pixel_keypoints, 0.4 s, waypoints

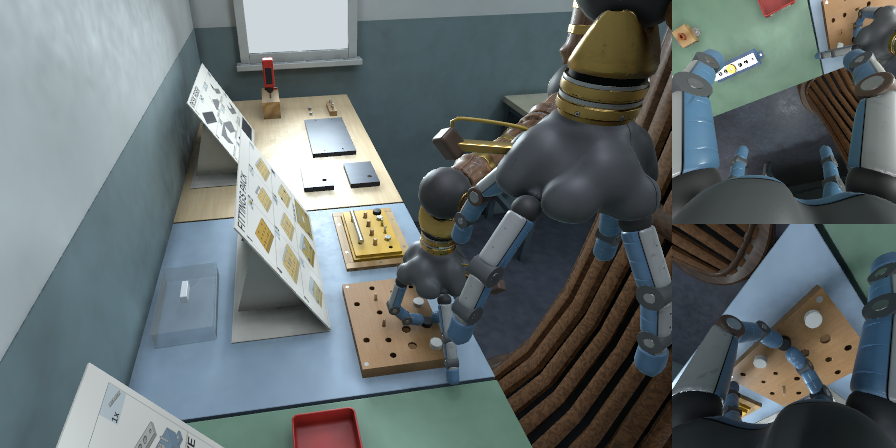R 174 186 867, 1 83 55, -99 9 -11, 14, tips 0 -16 163, 135 0 167, 0 18 163, -134 0 166. L 208 60 460, 2 83 56, -52 -47 71, 195, tips 0 110 179, 110 0 179, 0 -110 179, -110 0 179. Base. Camera 672, -2 -83 -56

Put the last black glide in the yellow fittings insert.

R597558485598630486583632487t500502499i498500500m500498499r502500502 B500500500
